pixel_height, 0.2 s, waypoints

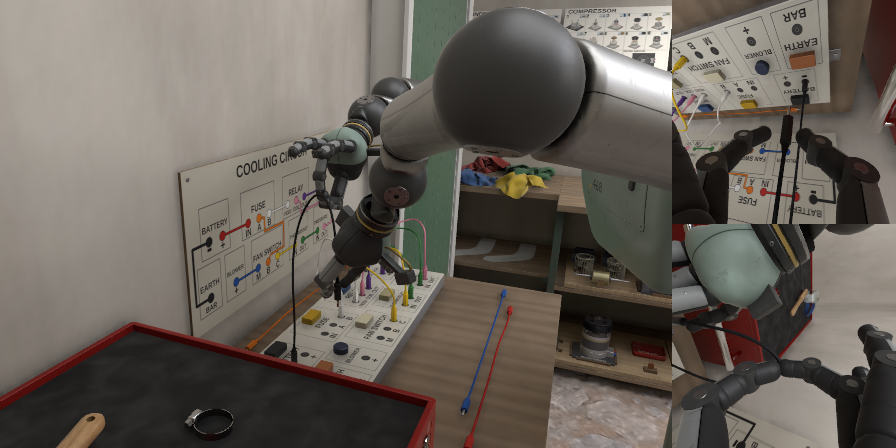R -24 198 805, -37 41 -83, -17 -91 -38, 0, tips 0 -12 129, 23 78 145, 0 2 132, -23 78 145. L 5 345 791, -33 83 44, -70 9 -71, 24, tips 0 21 145, 23 -103 129, 0 -20 147, -23 -102 129. Base. Camera 544, 0 29 96, 100 -1 0

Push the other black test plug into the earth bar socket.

R318192346501500500501t500507495i500501500m500486490r500500500 L337284200500500500489t500496500i500500500m500506499r500500500 B500500500
